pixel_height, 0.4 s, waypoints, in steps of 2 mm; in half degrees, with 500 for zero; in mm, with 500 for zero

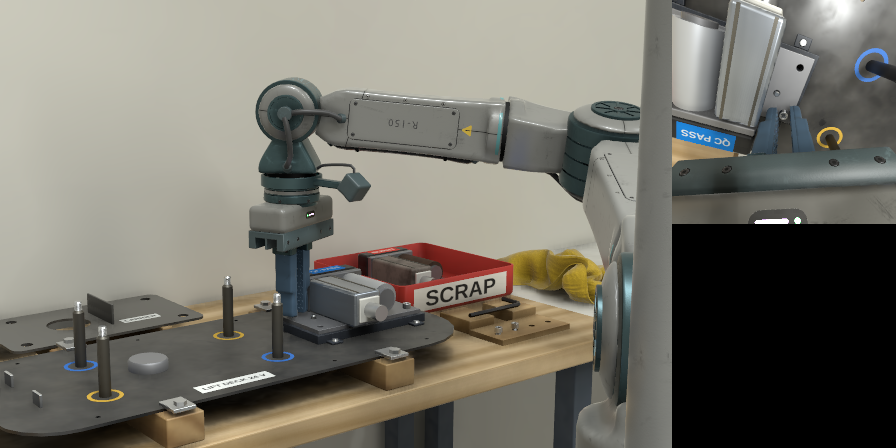R -51 328 1229, 0 100 0, -49 0 -87, 13. Camera 1192, 0 19 98, 100 0 0

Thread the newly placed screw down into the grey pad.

R292304431500500500500
